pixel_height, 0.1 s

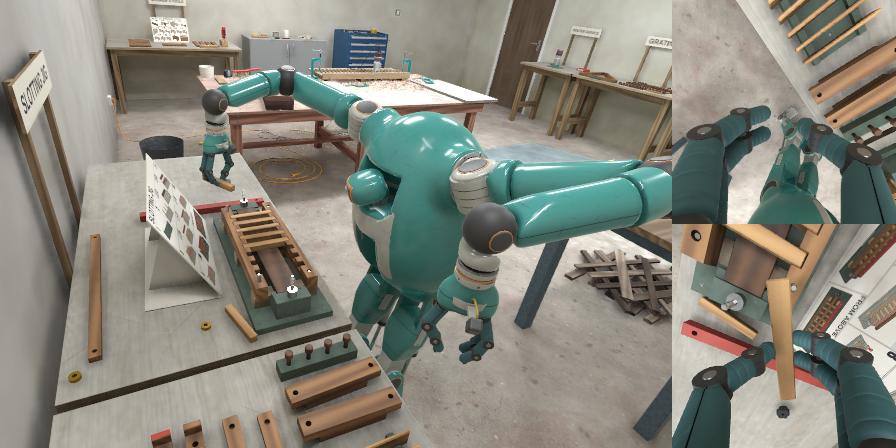R -323 546 1154, -2 100 -3, -58 -3 -81, 13, tips 0 -16 145, 12 15 146, -12 15 146. L 236 509 483, 0 100 0, -97 0 23, 25, tips 0 22 146, 12 -21 147, -12 -21 146. Base. Camera 721, 4 51 86, 100 -8 0

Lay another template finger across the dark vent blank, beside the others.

R218178176500500500487t500515493i500487495m500489496 L452346213500500500499t500500500i500500500m500500500 B504514490
